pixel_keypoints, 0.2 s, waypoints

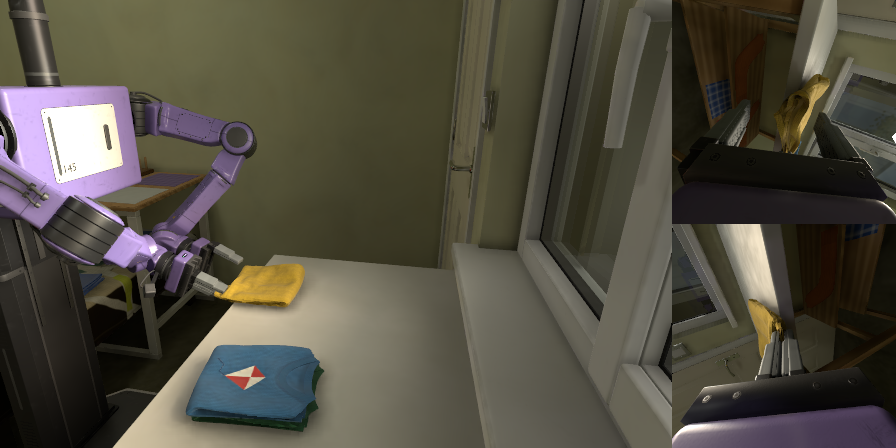R -277 160 990, 90 43 6, -42 83 38, 5. L -279 135 1100, 89 45 -12, 38 -85 -37, 90. Base. Camera 1258, 1 -94 -33

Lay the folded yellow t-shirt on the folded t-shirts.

R338566500386594501383602499 L360543498 B500500500
